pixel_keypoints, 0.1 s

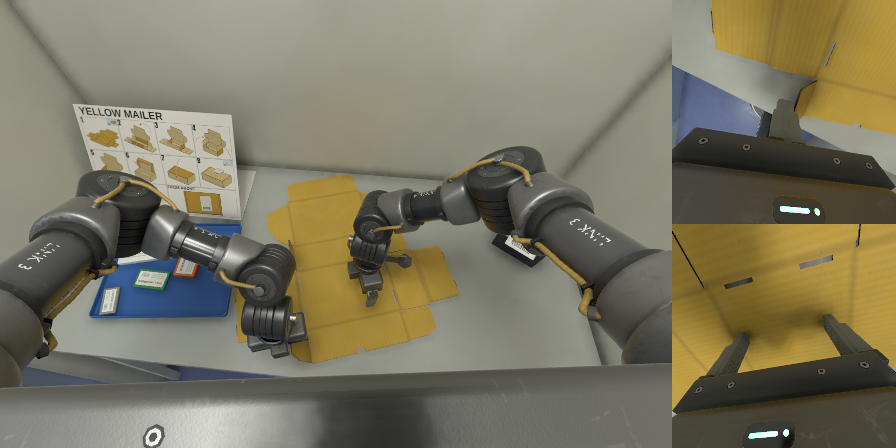R 74 152 861, 1 53 85, 21 83 -52, 104. L -115 262 726, -1 53 85, 98 -18 12, 0. Base. Camera 826, 0 -53 -85

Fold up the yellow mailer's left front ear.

R530559515520555515532624511 L454647506465668505457671506
